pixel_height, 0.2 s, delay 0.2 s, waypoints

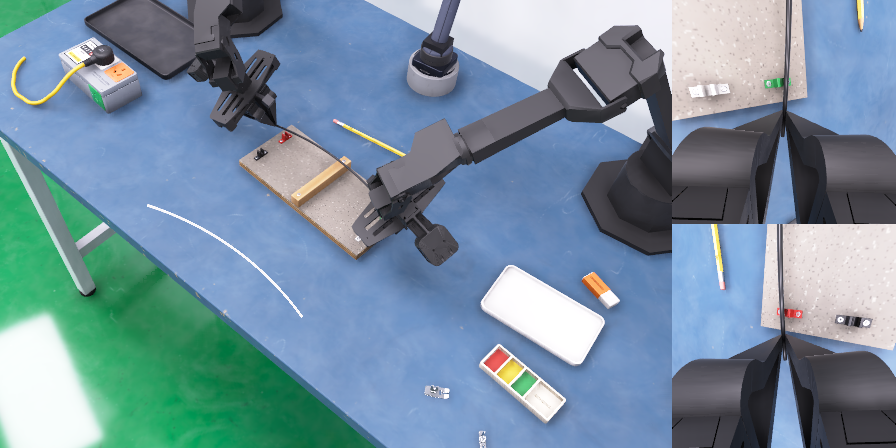R -94 862 887, 38 91 15, -52 35 -78, 3. L 131 865 668, 16 91 39, 76 -37 53, 2. Camera 911, 2 80 60, 100 -3 0

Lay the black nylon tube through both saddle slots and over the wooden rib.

R269120048499499501497 L399219044499500501498
